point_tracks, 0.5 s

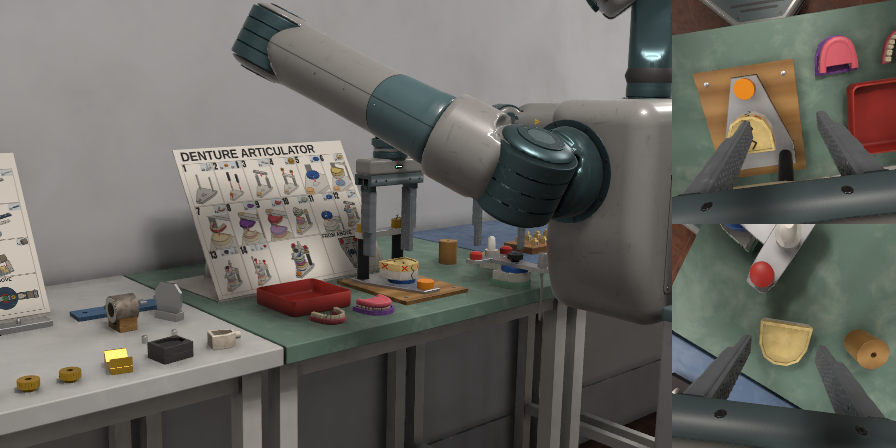R 351 38 1798, 0 99 17, -91 -8 41, 82. L 98 42 1554, -1 99 16, -78 9 -61, 82. Base. Camera 1220, 1 -99 -17
0: (500.2, 185.3, 1.778)
1: (521.7, 242.6, 1.777)
2: (475.0, 238.6, 1.819)
10: (388.7, 181.7, 1.535)
11: (366.7, 248.8, 1.523)
12: (407.5, 242.8, 1.585)
base: (0.000, 0.000, 0.000)

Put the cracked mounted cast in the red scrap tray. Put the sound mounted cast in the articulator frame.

0: (500.3, 185.3, 1.778)
1: (521.7, 242.6, 1.778)
2: (475.0, 238.6, 1.819)
10: (402.4, 185.6, 1.584)
11: (381.4, 250.8, 1.573)
12: (420.4, 244.5, 1.635)
